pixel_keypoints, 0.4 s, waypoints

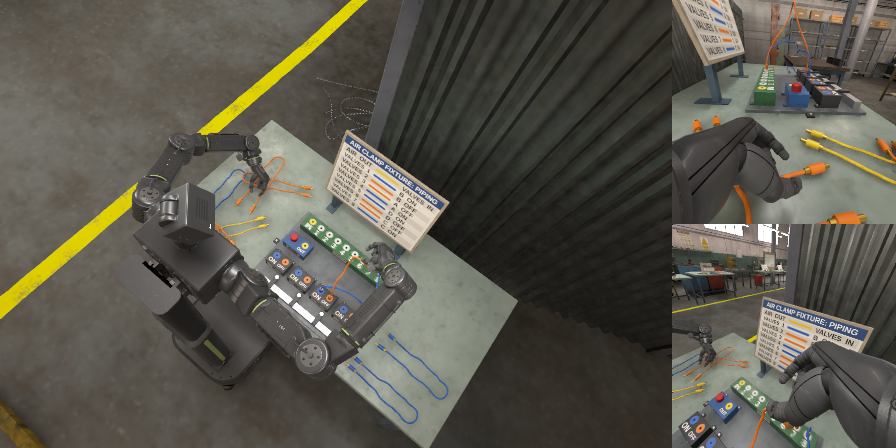R 93 93 1314, -61 12 79, 39 -82 42, 14, tips 12 21 104, 13 58 105, 6 36 63, -9 34 55, -18 33 50. L -336 -134 1808, -36 87 35, -91 -41 9, 14, tips 13 -20 105, 13 -58 106, 6 -36 62, -8 -34 55, -18 -33 50. Base. Camera 1652, 10 -42 -90

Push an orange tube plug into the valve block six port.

R557540500528549501530539498t500500500i500500500m500500500r500500499l500500499 L427418499416456499421459499t500500501i500500501m500500500r500500500l500500500 B500500500
